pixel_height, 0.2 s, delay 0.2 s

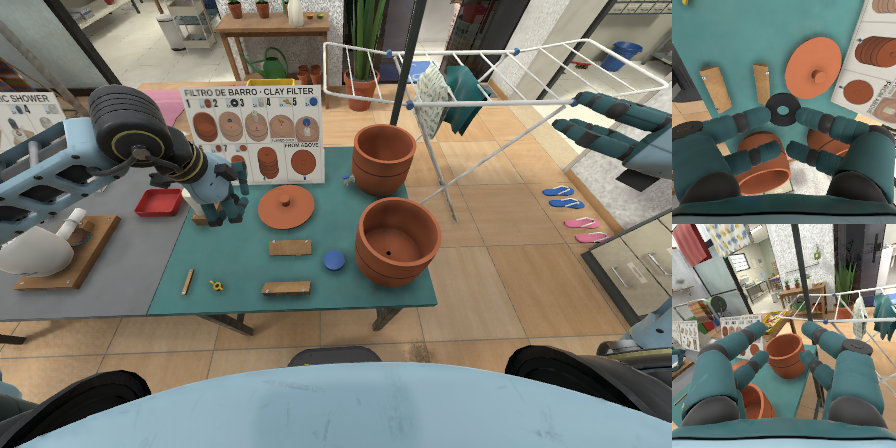R 367 187 322, -48 7 88, 86 26 45, 36, tips 19 -26 131, 19 26 131, -19 26 131, -19 -26 131. L -196 362 298, 17 94 28, -5 -28 96, 21, tips 19 18 109, 19 -19 110, -19 -10 105, -19 10 105. Base. Camera 594, 0 83 55, 100 0 0

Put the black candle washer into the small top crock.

R582112407500500500500t500500500i500501500m500501500r500499500 L309199231502501491485t500496498i500510494m500500500r500500500 B500500500
